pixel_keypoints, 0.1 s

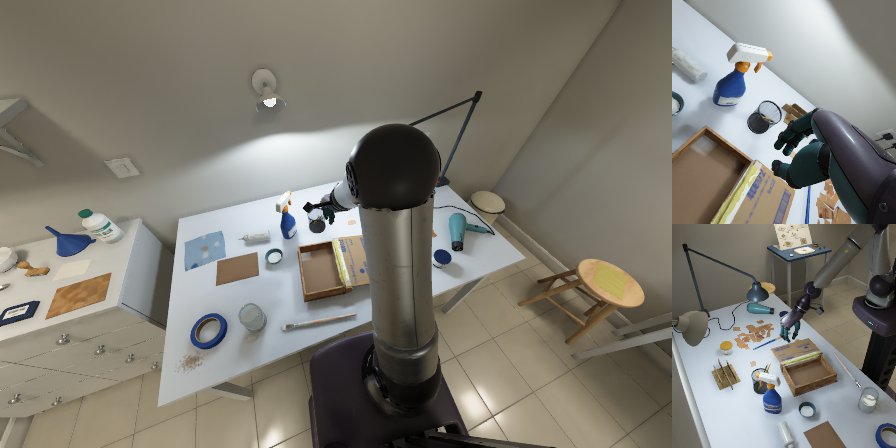R -23 -19 825, 0 65 76, -33 -72 62, 13, tips 15 33 124, 23 61 125, 6 60 125, -10 40 66, -21 39 60. Base. Camera 848, 0 -65 -76

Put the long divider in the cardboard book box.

R492454500494498496490485504t499499500i501500500m500500500r500500500l501500500 B534467562
